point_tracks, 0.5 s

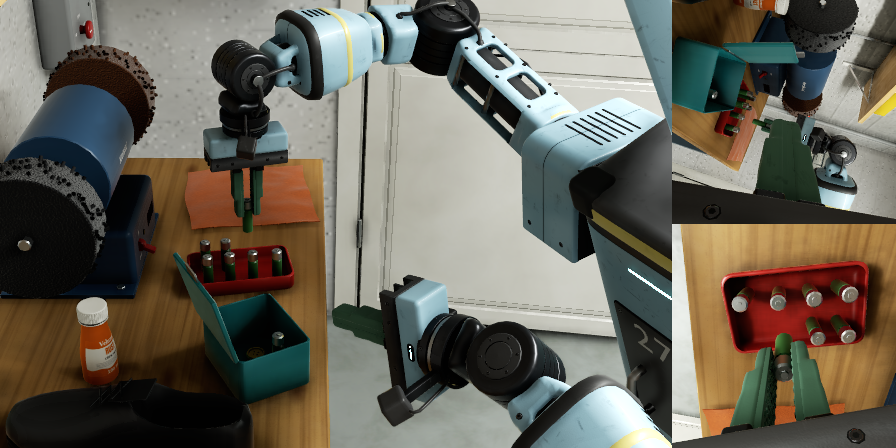R -130 -26 1328, -2 87 49, -94 14 -30, 13. L 11 97 952, -72 -16 68, -14 -92 -36, 0. Camera 758, 2 -87 -50
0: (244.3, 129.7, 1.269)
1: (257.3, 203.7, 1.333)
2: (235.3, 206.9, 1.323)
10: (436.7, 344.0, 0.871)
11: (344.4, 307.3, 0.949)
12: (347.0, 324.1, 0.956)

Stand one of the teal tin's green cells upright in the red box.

0: (244.3, 132.7, 1.280)
1: (252.9, 206.6, 1.342)
2: (239.7, 208.4, 1.336)
10: (436.6, 344.3, 0.871)
11: (344.2, 307.4, 0.948)
12: (346.9, 324.6, 0.956)
